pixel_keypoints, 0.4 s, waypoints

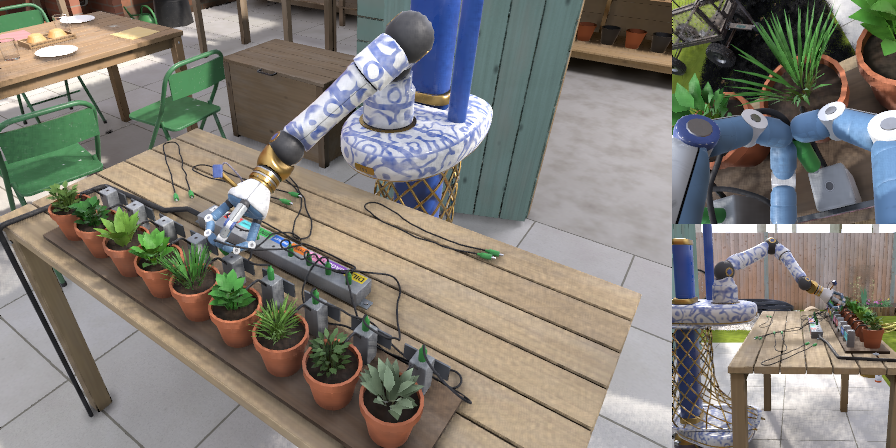R -227 44 965, -50 81 -32, -21 24 95, 2, tips 0 -2 133, 11 7 133, -10 5 131. Base. Camera 736, -1 -81 -58

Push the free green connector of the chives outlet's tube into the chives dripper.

R417458509384529512384532507t500503498i496496497m502499499 B500500500
